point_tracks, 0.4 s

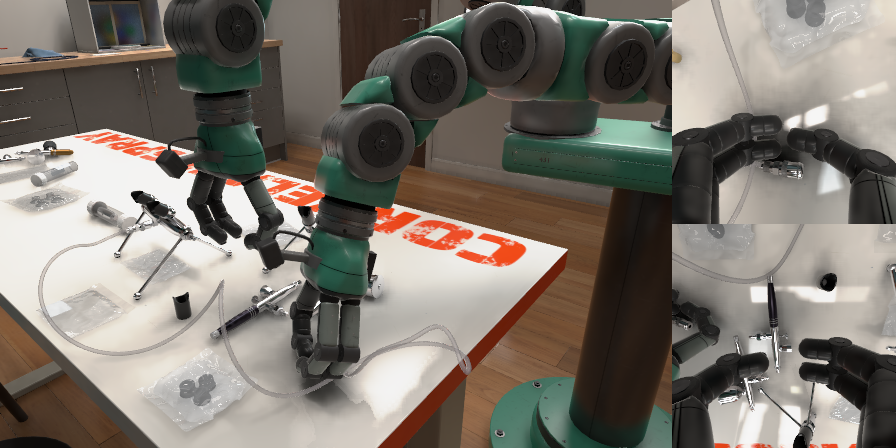R -114 24 590, 4 92 39, -78 -22 58, 24, tips 0 -21 129, 12 20 130, -12 20 131. L -29 150 515, -24 96 12, -39 -21 89, 4, tips 0 11 129, 12 -10 131, -12 -10 130. Camera 345, -3 -92 -40
0: (227.1, 144.3, 0.543)
1: (252.0, 247.8, 0.577)
2: (227.3, 238.8, 0.603)
3: (0.000, -0.021, 0.129)
4: (0.012, 0.020, 0.130)
5: (-0.012, 0.020, 0.131)
10: (335.1, 257.0, 0.500)
11: (303.6, 362.0, 0.525)
12: (311.3, 372.8, 0.504)
13: (0.000, 0.011, 0.129)
14: (0.012, -0.010, 0.131)
15: (-0.012, -0.010, 0.130)

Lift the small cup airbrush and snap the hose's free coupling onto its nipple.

0: (227.1, 144.3, 0.543)
1: (251.9, 247.8, 0.577)
2: (227.3, 238.9, 0.603)
5: (-0.012, 0.020, 0.130)
10: (358.6, 249.9, 0.505)
11: (335.7, 352.2, 0.540)
12: (344.8, 363.0, 0.519)
14: (0.012, -0.010, 0.130)
